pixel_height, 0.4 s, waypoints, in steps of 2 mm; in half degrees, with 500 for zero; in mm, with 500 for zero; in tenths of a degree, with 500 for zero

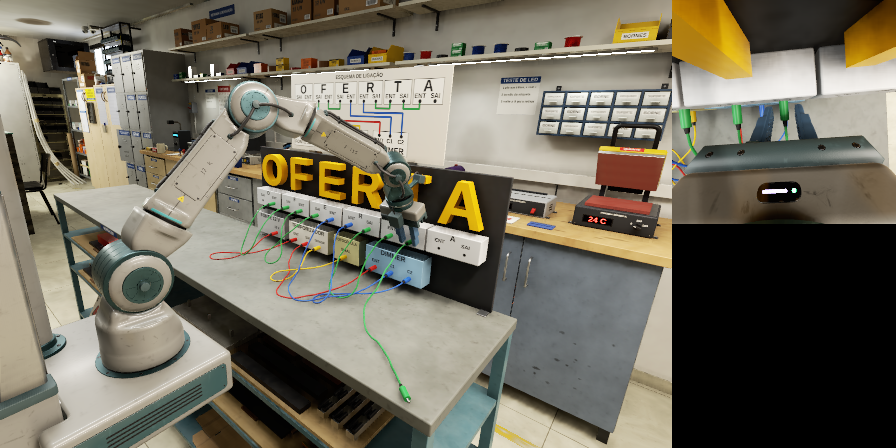R 205 333 955, 29 90 33, 74 0 -67, 30. Base. Camera 1363, 1 29 96, 100 -2 0

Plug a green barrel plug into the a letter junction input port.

R406233527500506500500
